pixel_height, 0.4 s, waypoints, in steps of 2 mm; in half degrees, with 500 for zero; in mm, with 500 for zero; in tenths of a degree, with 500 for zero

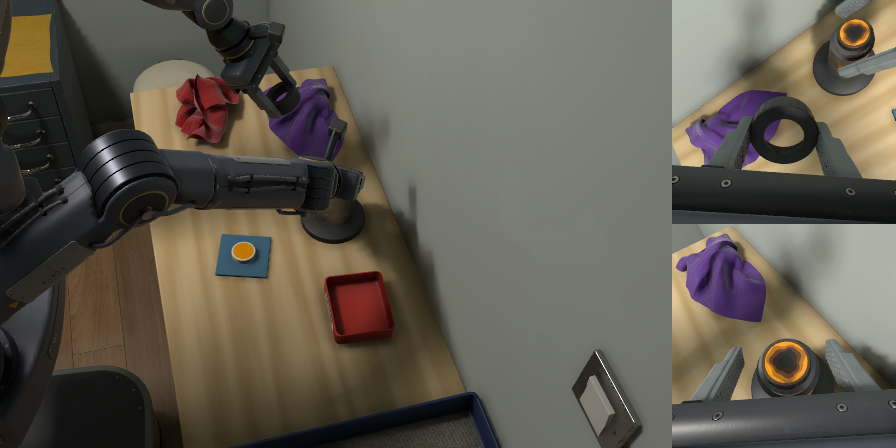R 48 984 918, 20 66 72, 96 2 -29, 80. L -52 903 1025, 51 86 4, -36 26 -90, 59. Base. Camera 1917, 4 77 63, 100 -5 0

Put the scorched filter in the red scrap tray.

R336156490472508507500 L278094506501501498490 B500500500
